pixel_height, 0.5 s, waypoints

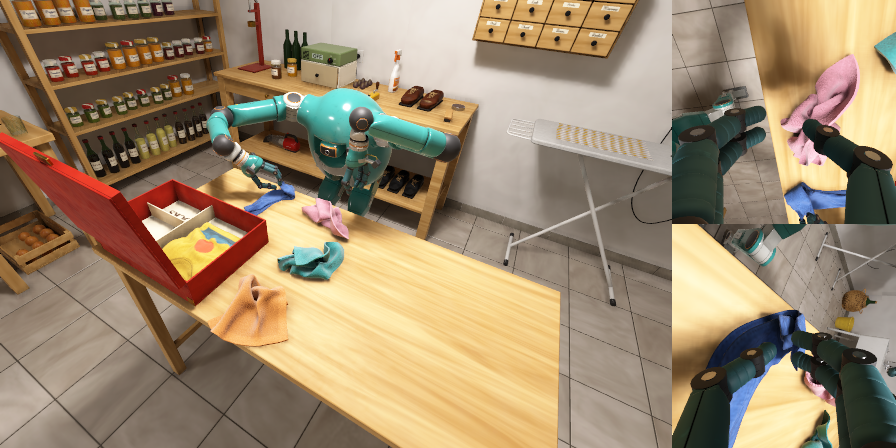R -200 663 1051, 72 69 9, 68 -73 8, 14, tips 0 -16 146, 12 15 146, -12 15 146. L 90 575 909, 0 100 1, -65 1 -76, 35, tips 0 27 145, 12 -25 147, -12 -26 147. Base. Camera 714, 3 63 78, 100 -5 0

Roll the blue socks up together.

R276180066498499515516t500492500i500508500m500508500 L353186140500500500499t500500500i500500500m500500500 B501500500
